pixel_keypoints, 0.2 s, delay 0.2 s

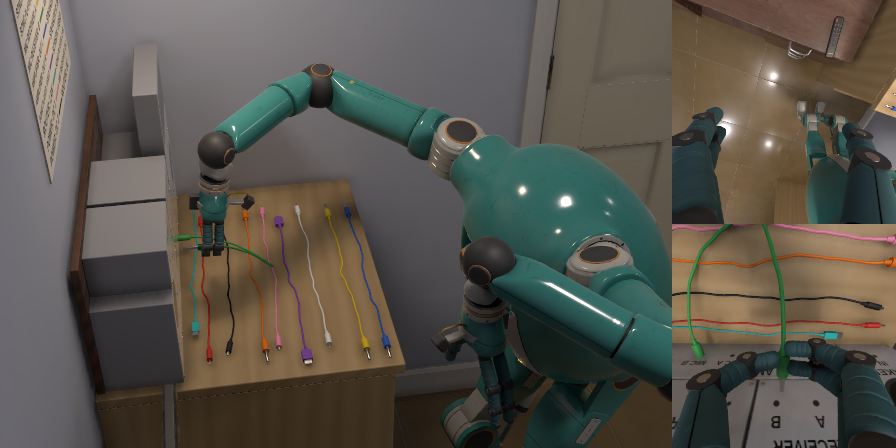R -262 51 1960, -13 83 54, 22 56 -80, 5, tips 0 -13 129, 12 8 130, -12 10 131. L 213 244 1449, 1 81 58, -42 -53 74, 126, tips 0 75 145, 12 -74 147, -12 -74 147. Base. Camera 1305, -1 -81 -58

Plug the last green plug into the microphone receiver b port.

R375461501371529500371537503t500518488i500486492m500484490 L644648500 B500500500
